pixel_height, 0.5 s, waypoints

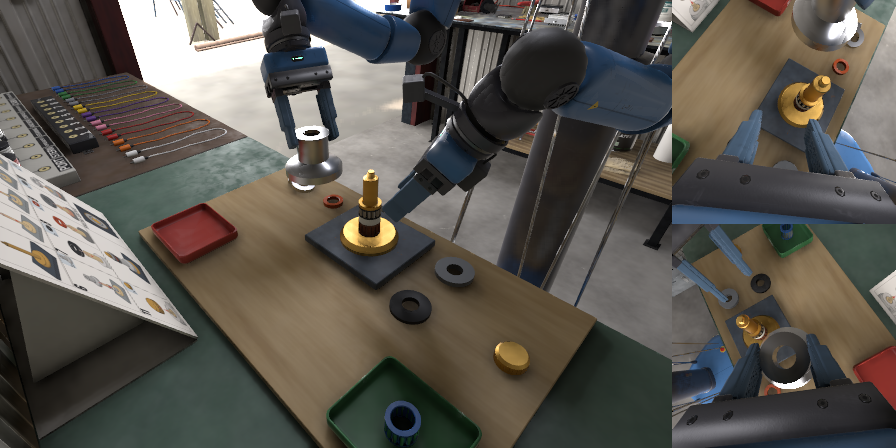R -43 241 551, 23 82 -53, -92 0 -39, 54. L 85 292 450, -51 82 26, 46 0 89, 53. Base. Camera 441, -2 60 80, 100 3 0

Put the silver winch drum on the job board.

R279171122500500501490 L396176156500500500500 B500500500
